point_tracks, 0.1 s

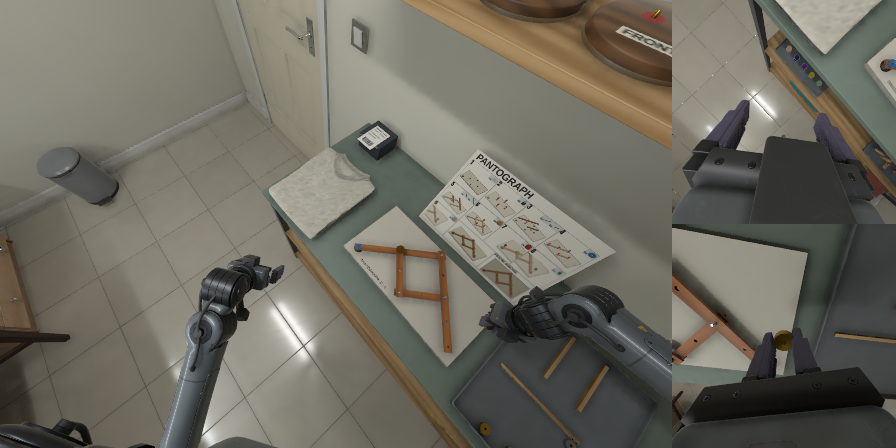R 430 282 706, 0 43 90, 84 49 -23, 26. L -207 121 721, 9 -4 100, 98 21 -8, 94. Base. Camera 860, 0 -43 -90
0: (517.1, 320.4, 0.598)
1: (481.1, 319.2, 0.711)
2: (497.3, 328.8, 0.701)
10: (243.4, 275.9, 0.601)
11: (281.5, 270.0, 0.716)
12: (243.3, 261.2, 0.725)
base: (0.000, 0.000, 0.000)

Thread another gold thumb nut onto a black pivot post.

0: (504.7, 299.0, 0.619)
1: (475.9, 304.1, 0.729)
2: (483.1, 307.1, 0.725)
10: (243.4, 276.0, 0.601)
11: (281.5, 270.1, 0.716)
12: (243.3, 261.3, 0.725)
